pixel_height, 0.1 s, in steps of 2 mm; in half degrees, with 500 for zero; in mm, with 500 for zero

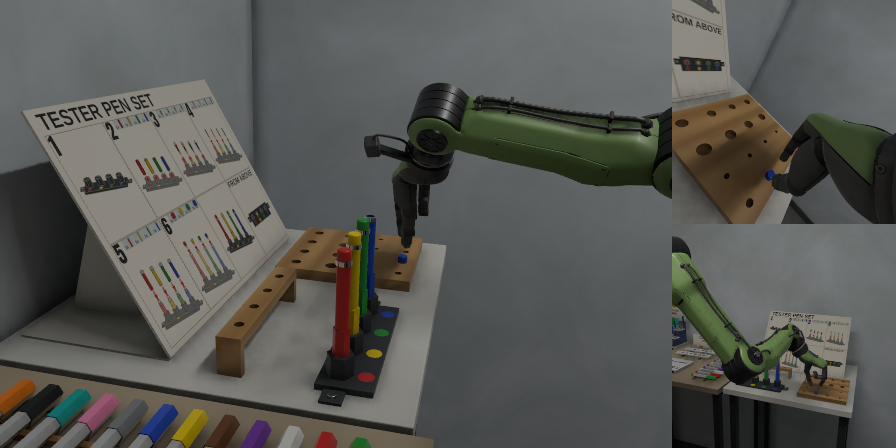R 111 295 860, 0 100 6, -4 -6 100, 11, tips 15 28 125, 15 65 126, 7 43 74, -10 40 66. Camera 1208, 1 31 95, 100 -3 0

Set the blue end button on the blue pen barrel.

R403246445499496501499t500500500i500500500m500500499r500500500
